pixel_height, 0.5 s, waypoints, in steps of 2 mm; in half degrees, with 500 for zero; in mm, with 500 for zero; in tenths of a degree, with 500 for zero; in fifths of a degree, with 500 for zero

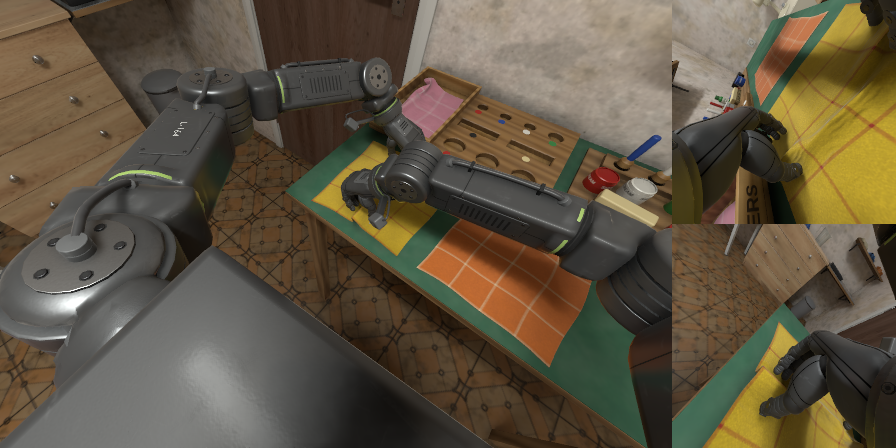R 45 466 340, 7 99 8, -77 0 64, 34, tips 12 1 105, 18 47 105, 4 48 105, -10 53 102, -23 54 92. L 160 465 477, 16 98 14, -77 4 64, 48, tips 14 -17 105, 18 -77 105, 3 -78 105, -11 -78 102, -23 -79 90. Base. Head 34 57. Camera 1279, 0 84 54, 100 0 0

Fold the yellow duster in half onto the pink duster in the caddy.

R356207406500500500499t500500500i500497499m500500500r500500500l500500500 L401161406499500500481t502490499i500500500m500500500r500500500l500500500 B500500500
